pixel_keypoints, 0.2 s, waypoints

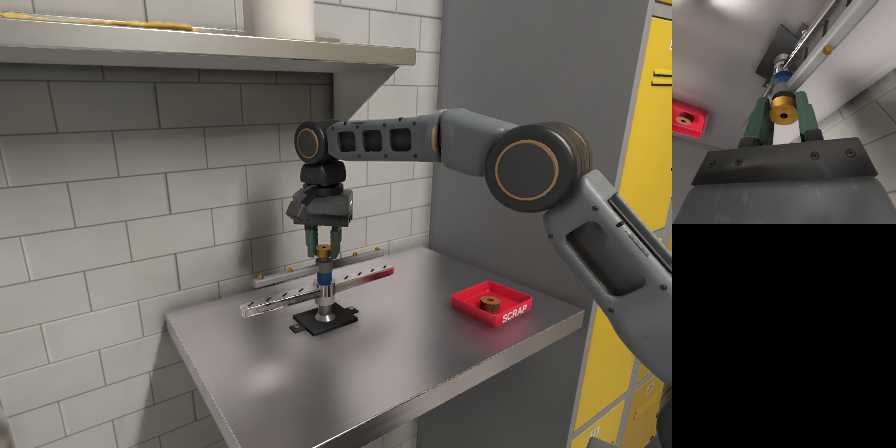R -21 44 753, 1 96 29, -98 -5 19, 30. Base. Camera 400, -1 -96 -29

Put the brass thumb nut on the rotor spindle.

R486439500492539498483536501 B500500500
